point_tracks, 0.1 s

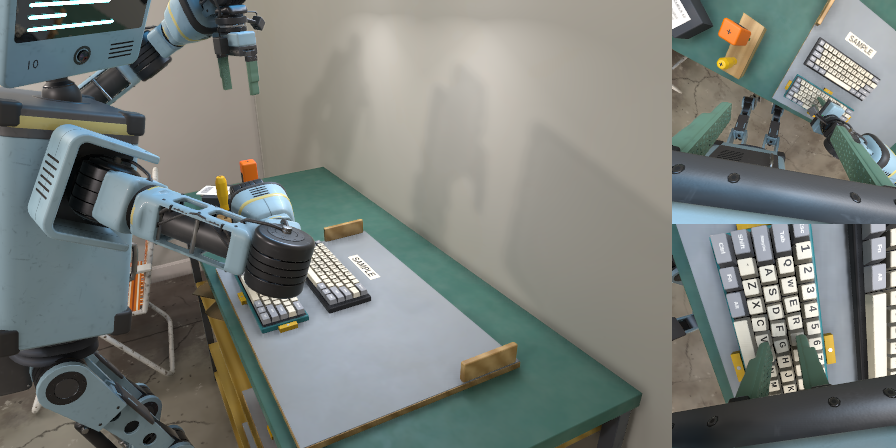R -171 113 1178, 5 81 59, 89 -30 34, 28. L -224 -321 1174, 6 90 43, 66 29 -70, 110. Base. Camera 1516, -5 -90 -43
0: (254.8, 230.3, 1.107)
1: (252.5, 274.7, 1.170)
2: (271.6, 268.0, 1.186)
10: (231.8, 31.1, 1.123)
11: (254.4, 88.6, 1.129)
12: (225.1, 83.2, 1.219)
base: (0.000, 0.000, 0.000)

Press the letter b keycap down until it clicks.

0: (255.7, 236.3, 1.112)
1: (253.4, 280.2, 1.174)
2: (272.4, 273.3, 1.191)
10: (231.9, 31.2, 1.123)
11: (254.5, 88.7, 1.129)
12: (225.2, 83.3, 1.219)
